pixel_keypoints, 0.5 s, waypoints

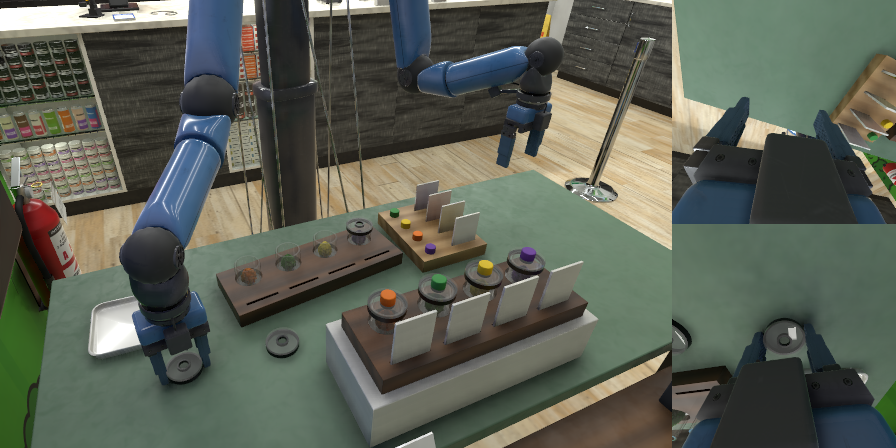R -244 225 715, -1 82 57, -86 28 -43, 56. L 425 -160 1046, -1 83 56, -83 31 -47, 94. Base. Camera 1466, 1 -83 -56

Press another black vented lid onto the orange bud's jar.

R334601491369673489328698494 L692322500 B500500500
